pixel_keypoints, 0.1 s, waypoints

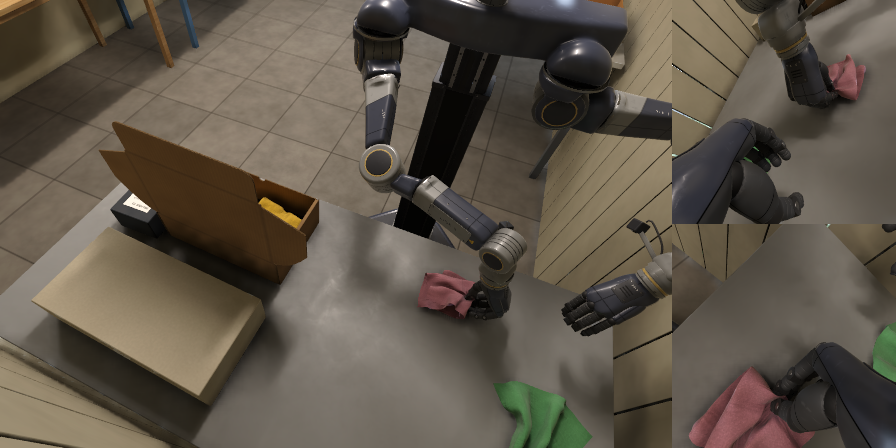R 334 185 912, -42 39 82, 81 56 15, 0, tips 16 40 124, 22 51 126, 8 50 126, -13 47 122, -28 49 110. L 523 188 794, -4 59 81, 96 -21 19, 40, tips 15 -19 124, 21 -74 125, 4 -74 125, -12 -75 122, -28 -77 110. Base. Camera 1642, 4 -59 -81

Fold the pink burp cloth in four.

R674592500632607500638614500t504533482i496479490m497488494r500501500l501501500 L778592500753624500730635500t500500500i500500500m500500500r500500500l500500500 B500500500
